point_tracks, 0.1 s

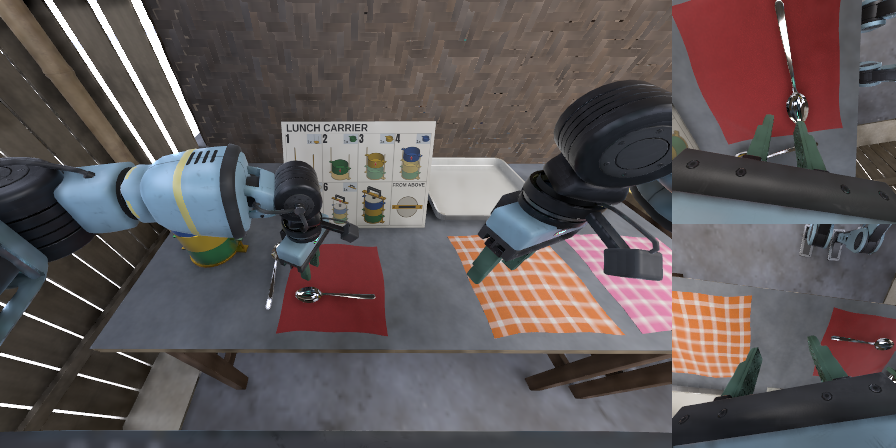R 244 67 344, 0 69 72, -94 25 -24, 61. L -56 96 488, 1 70 72, -42 65 -63, 28. Base. Head 0 46. Camera 1307, 0 -70 -72
0: (547.3, 208.5, 0.258)
1: (513.6, 258.9, 0.354)
2: (473.1, 274.2, 0.335)
10: (303.0, 229.6, 0.402)
11: (303.7, 275.7, 0.473)
12: (314.4, 258.7, 0.503)
base: (0.000, 0.000, 0.000)
head: (0.001, 0.799)

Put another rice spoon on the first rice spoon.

10: (295.2, 224.0, 0.402)
11: (295.4, 270.9, 0.473)
12: (309.8, 254.4, 0.503)
